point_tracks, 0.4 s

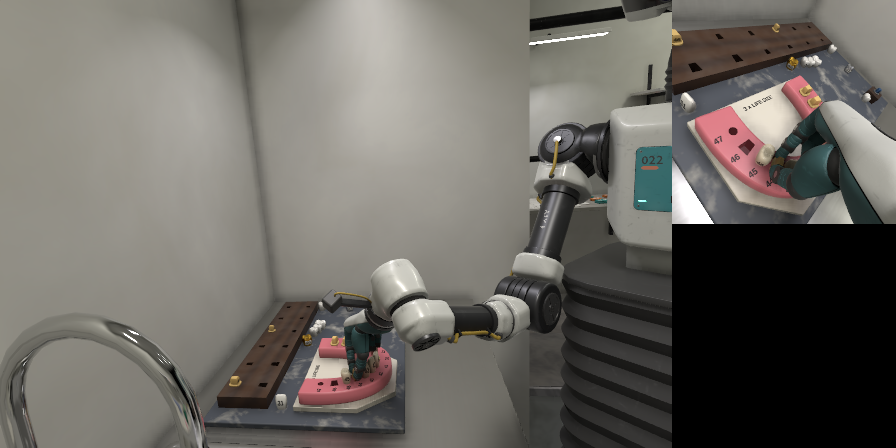R 36 272 750, -8 99 16, -31 -17 94, 0, tips 15 36 124, 16 58 125, 7 45 63, -10 42 56, -22 42 51. Base. Camera 486, -9 -98 -19
0: (359.8, 307.5, 0.731)
1: (356.3, 371.4, 0.740)
2: (352.5, 366.0, 0.759)
3: (0.015, 0.036, 0.124)
4: (0.016, 0.058, 0.125)
5: (0.007, 0.045, 0.063)
6: (-0.010, 0.042, 0.056)
7: (-0.022, 0.042, 0.051)
base: (0.000, 0.000, 0.000)

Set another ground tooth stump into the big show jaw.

0: (359.9, 310.0, 0.731)
1: (356.4, 373.9, 0.741)
2: (352.7, 368.3, 0.759)
3: (0.016, 0.047, 0.121)
4: (0.018, 0.047, 0.121)
5: (0.007, 0.044, 0.063)
7: (-0.021, 0.042, 0.051)
